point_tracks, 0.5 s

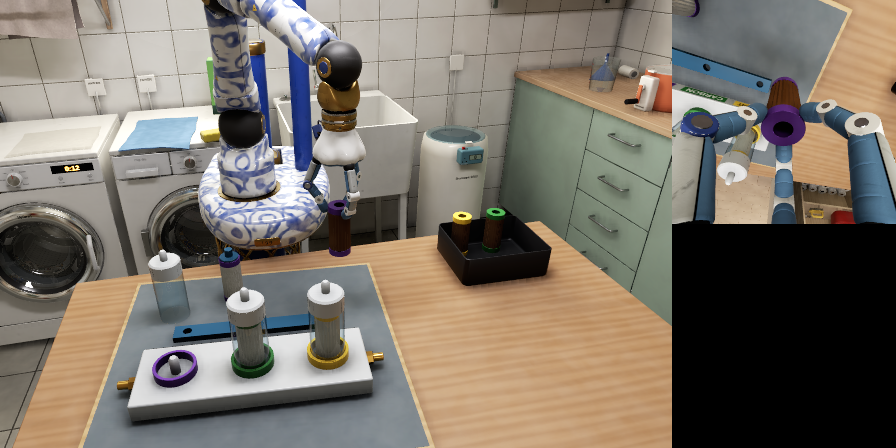R 6 -33 937, 1 89 46, 100 3 -7, 36, tips 0 -26 146, 22 12 145, -23 13 146. Base. Camera 1507, -2 -88 -47
0: (338.2, 142.0, 0.881)
1: (323.0, 204.5, 0.939)
2: (353.7, 205.3, 0.935)
3: (0.000, -0.026, 0.146)
4: (0.022, 0.012, 0.145)
5: (-0.023, 0.013, 0.146)
base: (0.000, 0.000, 0.000)

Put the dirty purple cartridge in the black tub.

0: (416.2, 130.9, 0.931)
1: (401.9, 191.6, 0.985)
2: (423.3, 190.8, 0.987)
3: (0.000, -0.013, 0.141)
4: (0.008, 0.005, 0.139)
5: (-0.007, 0.000, 0.138)
